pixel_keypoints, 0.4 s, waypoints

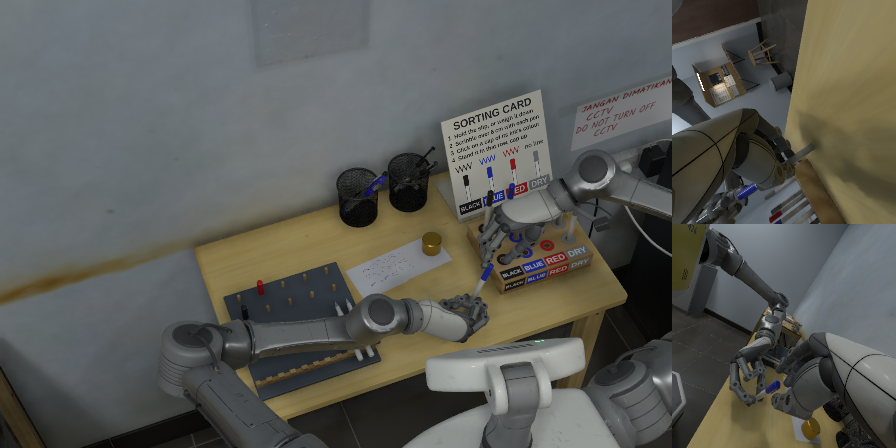R 303 62 1809, -29 72 63, -93 -8 -35, 25, tips 16 34 134, 28 82 139, 6 68 136, -11 43 71. L 256 150 1872, 53 -43 73, -80 -54 26, 4, tips 17 -41 133, 26 -62 135, 7 -62 135, -11 -39 65. Base. Camera 1602, -3 -63 -77

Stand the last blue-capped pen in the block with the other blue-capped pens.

R681491503664562502645561504t500500500i498486497m500500500r500500500 L604664500627611500636620500t502473488i497514494m499512494r500500500 B500500500
